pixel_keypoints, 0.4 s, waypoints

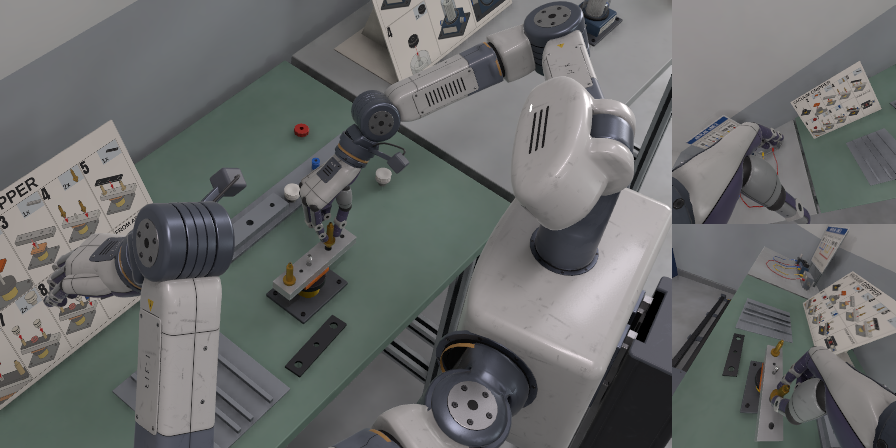R -13 15 1709, 3 77 64, -87 33 -37, 2, tips 15 33 124, 16 56 126, 7 44 67, -10 42 60, -21 40 54. L -231 87 1068, -6 64 76, 87 41 -27, 96, tips 15 12 123, 21 -106 124, 4 -106 125, -13 -107 122, -28 -104 102. Base. Camera 1435, 6 -64 -76

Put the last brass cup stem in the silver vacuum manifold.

R489433504495515503487519504t500505499i501495498m500500500r500501500l500500499 L273514500 B500500500
